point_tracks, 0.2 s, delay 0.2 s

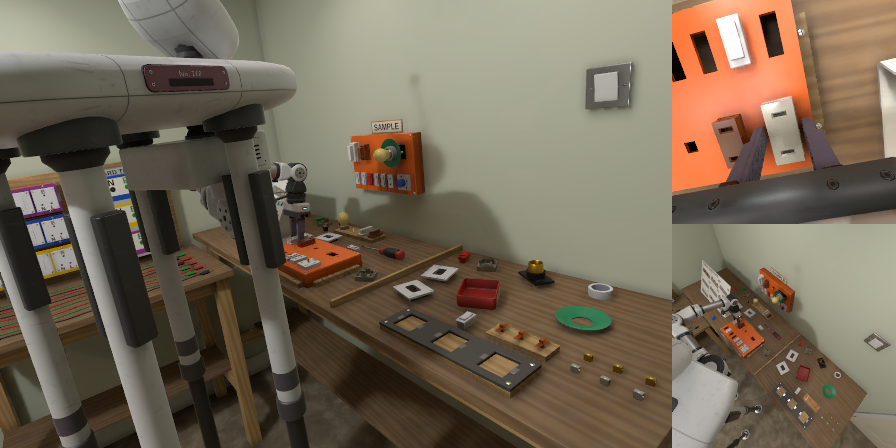R -136 44 1437, 1 98 19, -57 -15 81, 42. Base. Camera 465, -13 -96 -26
0: (295.3, 201.5, 1.414)
1: (300.9, 236.9, 1.412)
2: (292.1, 233.9, 1.462)
base: (0.000, 0.000, 0.000)

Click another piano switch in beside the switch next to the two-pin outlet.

0: (300.5, 192.5, 1.395)
1: (308.0, 228.7, 1.387)
2: (296.3, 225.1, 1.451)
